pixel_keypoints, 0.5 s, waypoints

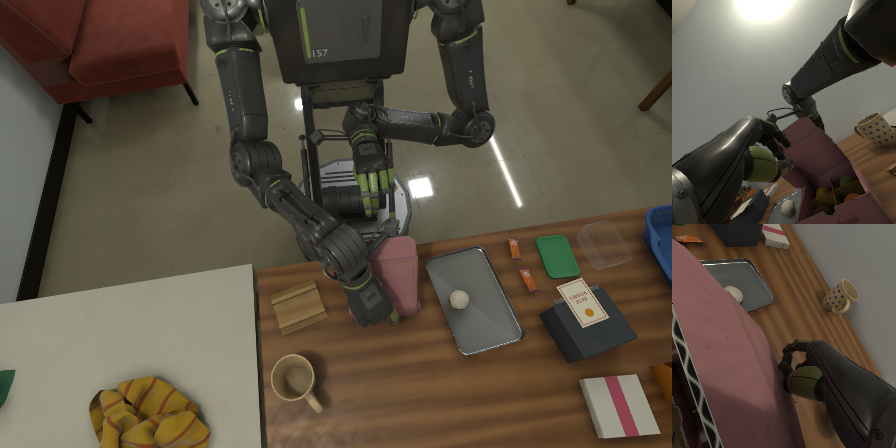R 71 166 806, -8 27 96, 62 77 -17, 0, tips 33 78 94, 29 109 121, 5 40 64, -10 37 59, -22 37 55. L 73 -34 798, 17 98 13, -4 -12 99, 6, tips 16 -42 125, 24 -74 126, 7 -51 126, -10 -40 66, -21 -39 59. Base. Camera 876, -6 -45 -89

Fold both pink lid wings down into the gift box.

R544608500t499499500i500500500m500500500r500500500l500500501 L526402525533484528536486521t499502500i500513500m499498500r500500500l500500500 B500501500
